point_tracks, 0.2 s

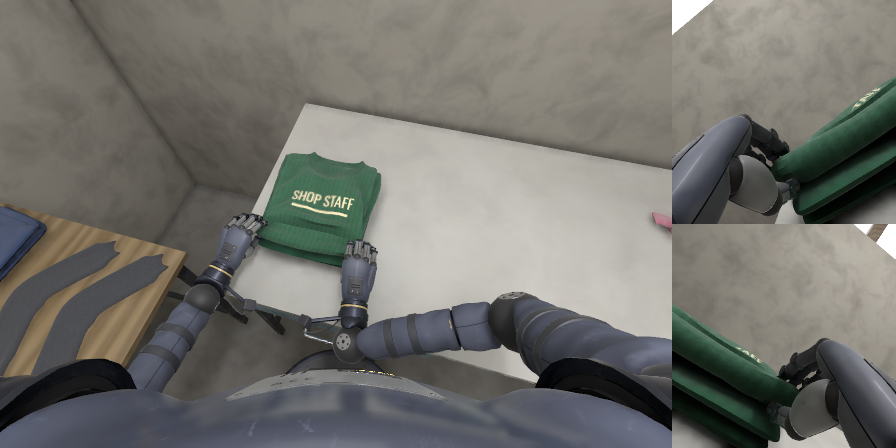R 42 70 729, 10 -42 90, 7 -90 -43, 20, tips 16 30 124, 21 65 126, 4 64 126, -13 64 122, -28 68 110. L -195 14 761, 33 -37 87, -23 86 45, 19, tips 14 -30 124, 22 -64 126, 5 -63 126, -13 -64 122, -29 -68 110. Base. Head 0 60. Camera 1531, 0 -50 -87
0: (349.0, 279.3, 0.621)
1: (351.1, 257.5, 0.737)
2: (352.6, 243.9, 0.720)
3: (0.016, 0.030, 0.124)
4: (0.021, 0.065, 0.126)
5: (0.004, 0.064, 0.126)
6: (-0.013, 0.064, 0.122)
7: (-0.028, 0.068, 0.110)
10: (231.7, 248.4, 0.657)
11: (259.9, 234.4, 0.770)
12: (261.6, 221.8, 0.752)
13: (0.014, -0.030, 0.124)
14: (0.022, -0.064, 0.126)
15: (0.005, -0.063, 0.126)
16: (-0.013, -0.064, 0.122)
17: (-0.029, -0.068, 0.110)
base: (0.000, 0.000, 0.000)
head: (-0.002, 1.048)

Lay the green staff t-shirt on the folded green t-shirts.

0: (348.9, 279.1, 0.620)
1: (350.6, 260.1, 0.740)
2: (352.8, 240.9, 0.716)
3: (0.013, 0.020, 0.124)
4: (0.021, 0.071, 0.125)
5: (0.004, 0.071, 0.125)
6: (-0.012, 0.070, 0.121)
7: (-0.027, 0.072, 0.109)
10: (231.6, 248.6, 0.654)
11: (259.4, 237.1, 0.771)
12: (261.7, 218.9, 0.747)
13: (0.016, -0.020, 0.124)
14: (0.021, -0.071, 0.125)
15: (0.004, -0.070, 0.125)
16: (-0.012, -0.070, 0.122)
17: (-0.028, -0.072, 0.109)
